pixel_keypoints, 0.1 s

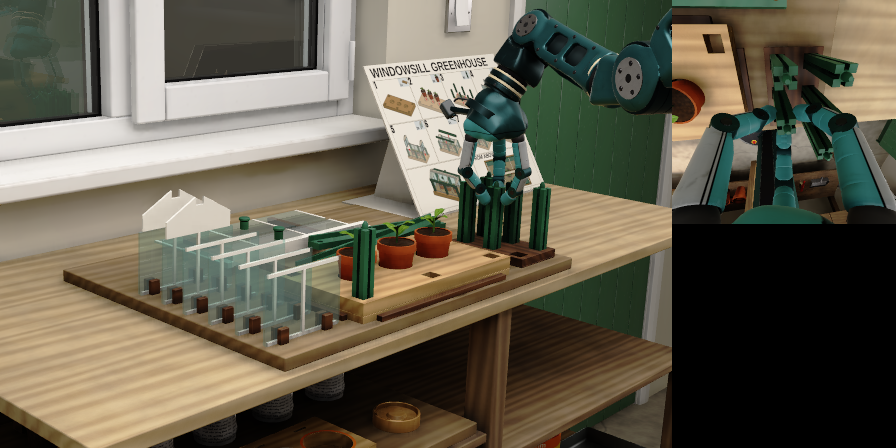R 245 -47 1637, 6 94 34, 96 -14 24, 21, tips 0 -18 154, 18 10 154, -15 9 153. Base. Camera 1380, 3 -97 -25

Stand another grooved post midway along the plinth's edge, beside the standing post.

R658338500651454501665451499t500507496i490494494m508495495 B500500500
